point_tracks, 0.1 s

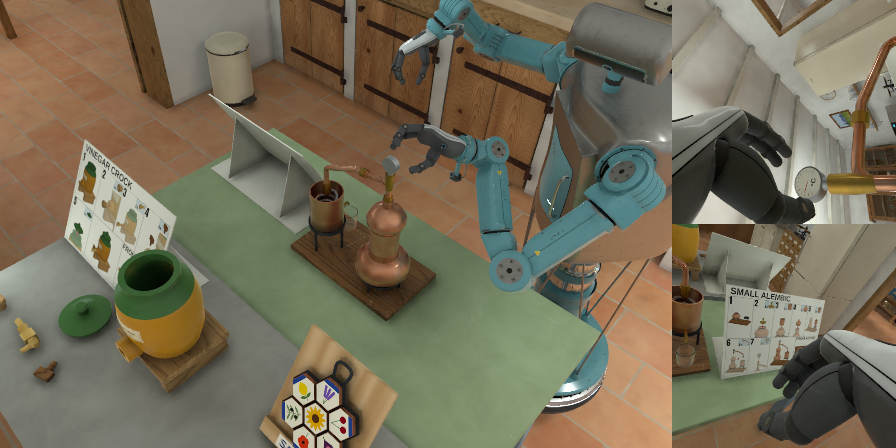R 209 -404 1587, -2 87 49, -100 -4 3, 28, tips 15 25 124, 22 69 125, 4 68 125. L 152 -148 1244, -72 50 -49, 58 82 -2, 50, tips 15 -14 125, 21 -80 126, 4 -79 126. Base. Camera 1184, 0 -71 -71
0: (413.5, 34.4, 1.528)
1: (418.3, 79.0, 1.586)
2: (401.0, 78.4, 1.588)
3: (0.015, 0.025, 0.124)
4: (0.022, 0.069, 0.125)
5: (0.004, 0.068, 0.125)
10: (438.8, 132.4, 1.302)
11: (413.7, 168.3, 1.243)
12: (395.2, 142.4, 1.244)
13: (0.015, -0.014, 0.125)
14: (0.021, -0.080, 0.126)
15: (0.004, -0.079, 0.126)
base: (0.000, 0.000, 0.000)

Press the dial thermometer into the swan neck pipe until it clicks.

10: (447.9, 126.3, 1.320)
11: (423.7, 161.6, 1.261)
12: (405.4, 135.9, 1.262)
13: (0.015, -0.015, 0.125)
14: (0.021, -0.079, 0.126)
